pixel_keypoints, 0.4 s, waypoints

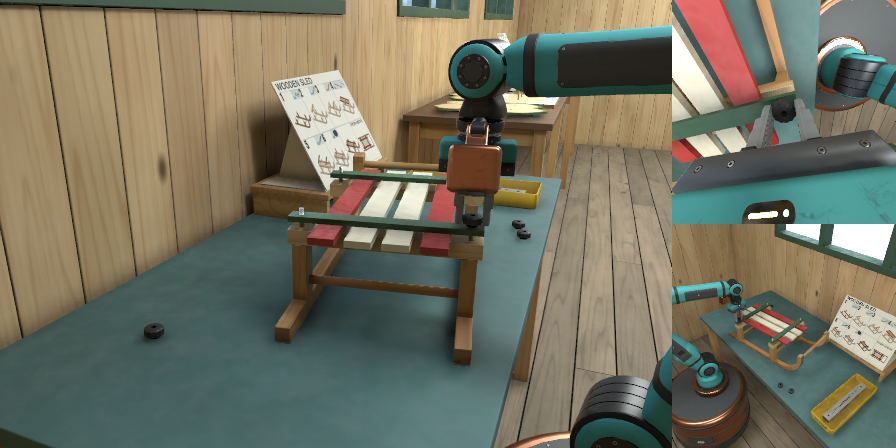R 215 -12 912, 0 95 33, 96 8 -25, 30. Camera 482, 0 -95 -33

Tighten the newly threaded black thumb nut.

R641374500622484503647490496
